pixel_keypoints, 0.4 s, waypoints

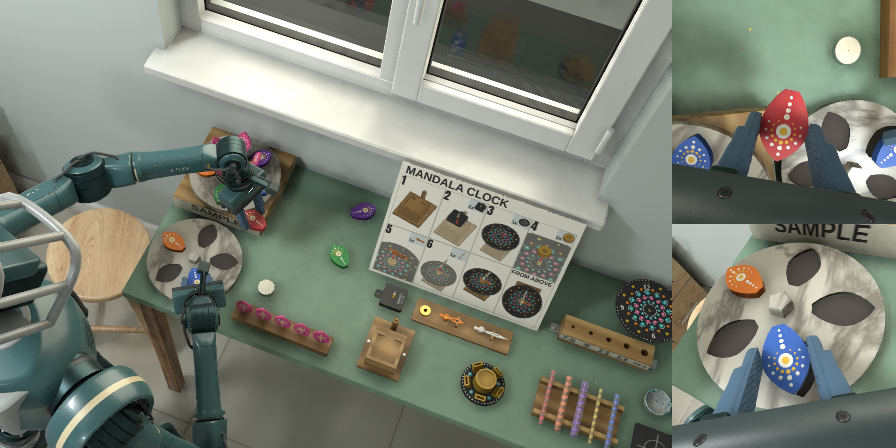R -319 130 1875, -21 -31 93, 97 -15 17, 43. L -192 -17 1883, 13 62 77, -63 65 -42, 42. Base. Camera 1759, 7 -49 -87

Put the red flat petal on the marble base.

R366615503352587503374582502 L405436500409498501423476499 B500500500
